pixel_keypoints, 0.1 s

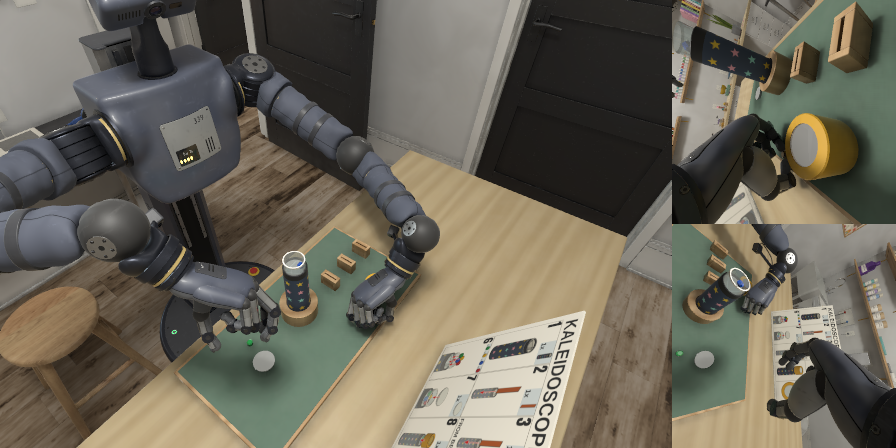R -138 161 557, 11 92 38, 96 -20 22, 54, tips 15 12 125, 24 81 125, 7 81 125, -10 40 66, -21 40 59. L 76 215 807, 9 94 32, 97 -15 17, 5, tips 17 -31 107, 18 -60 108, 6 -44 74, -10 -40 66, -22 -39 60. Camera 730, 1 -71 -70

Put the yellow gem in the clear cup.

R386555500376676499431654501t500500500i500500500m500500500r500500500l500500500 L532575500540651500532654501t500497500i500506500m500500500r500500500l500500499
